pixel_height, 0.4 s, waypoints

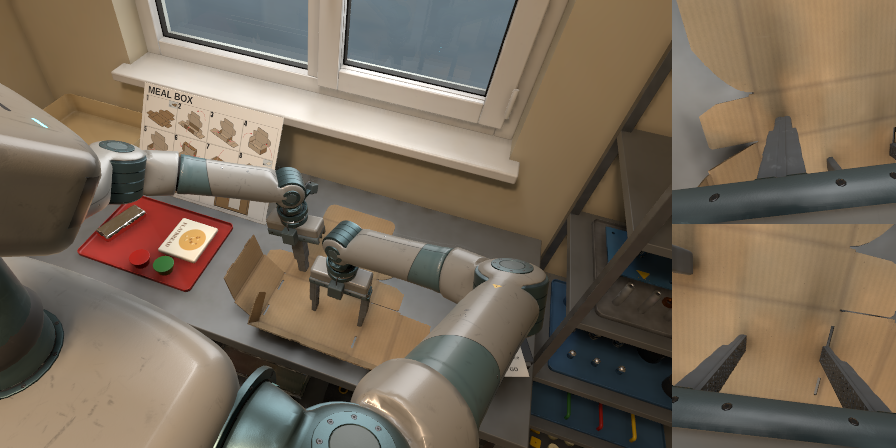R 54 953 592, 0 100 1, 94 0 -34, 104. L -34 941 720, 13 99 -5, 93 -14 -35, 0. Base. Camera 968, 4 73 68, 100 -5 0

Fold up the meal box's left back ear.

R337315004499499500501 L304254036508500508500 B500500500
